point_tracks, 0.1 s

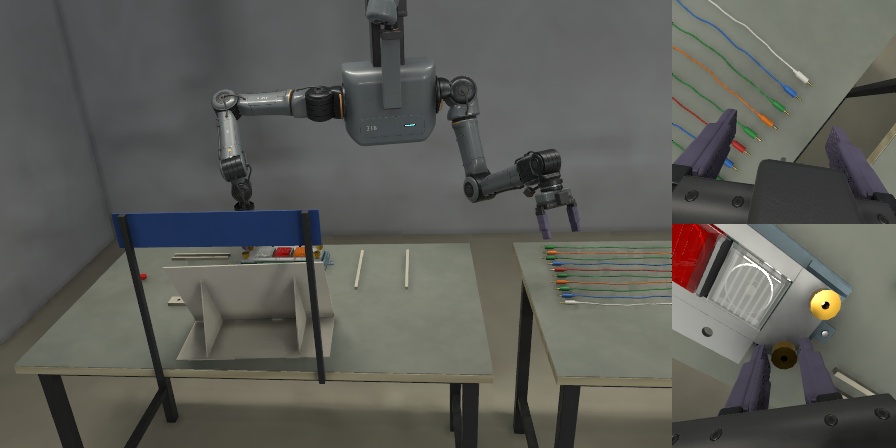R -306 72 2107, 8 91 41, -79 30 -53, 31. L 662 21 1740, 22 97 1, -93 21 -31, 94. Base. Camera 958, -7 -91 -40
0: (244.3, 212.4, 2.058)
1: (255.2, 241.1, 2.120)
2: (242.6, 245.7, 2.093)
10: (551.3, 190.4, 1.739)
11: (544.6, 234.6, 1.722)
12: (575.9, 226.1, 1.758)
base: (0.000, 0.000, 0.000)

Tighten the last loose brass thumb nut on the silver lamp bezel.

0: (244.3, 212.4, 2.058)
1: (252.2, 241.4, 2.120)
2: (245.5, 245.4, 2.093)
10: (551.3, 190.5, 1.739)
11: (544.5, 234.6, 1.722)
12: (575.9, 226.2, 1.758)
